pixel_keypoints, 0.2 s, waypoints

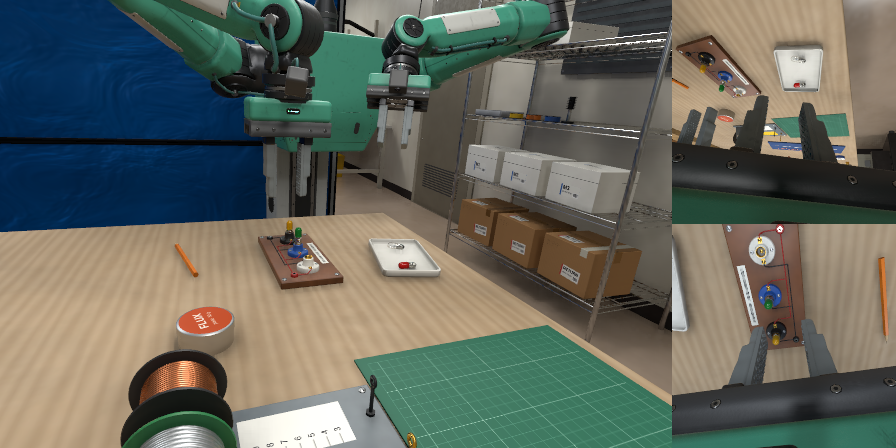R -71 -52 584, -6 95 31, -92 6 -38, 33. L 100 -148 721, -14 95 -27, 98 10 -16, 30. Camera 241, 5 -95 -30

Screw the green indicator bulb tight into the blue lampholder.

R458326504470453508440457500 L562287500
